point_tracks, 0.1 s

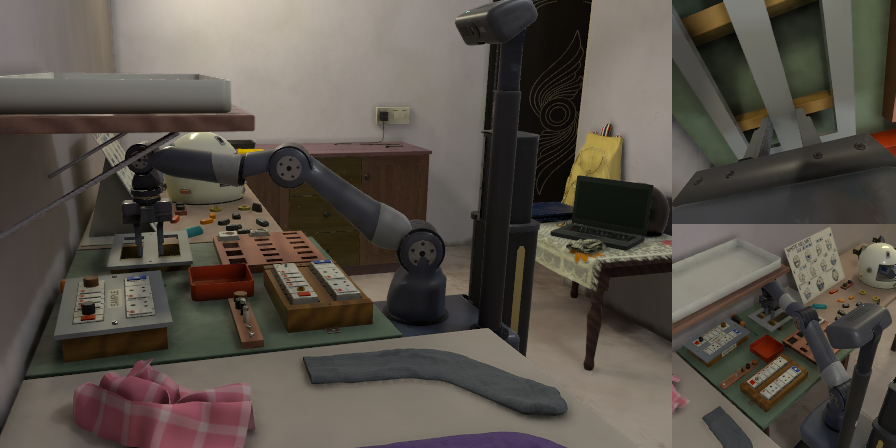R -445 63 1472, -1 97 25, 96 -6 27, 35. Base. Camera 462, 1 -97 -25
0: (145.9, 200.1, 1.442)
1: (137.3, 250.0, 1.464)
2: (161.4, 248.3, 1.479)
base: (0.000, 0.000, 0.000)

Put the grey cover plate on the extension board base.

0: (148.9, 194.8, 1.433)
1: (142.6, 244.9, 1.457)
2: (162.1, 243.5, 1.469)
